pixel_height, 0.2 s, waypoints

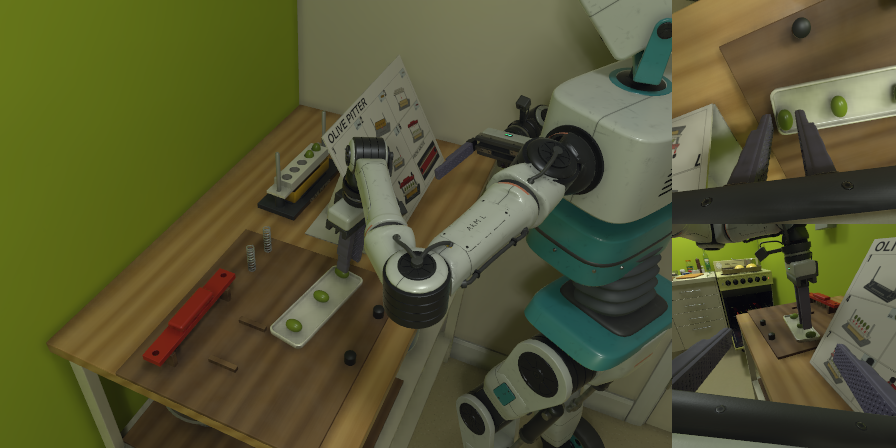R 285 729 1014, -71 16 -68, -65 21 73, 128. L 43 817 864, -8 99 7, -62 0 -79, 29. Base. Camera 885, 1 64 77, 100 -2 0

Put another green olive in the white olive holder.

L348266049500500500500 B500500500
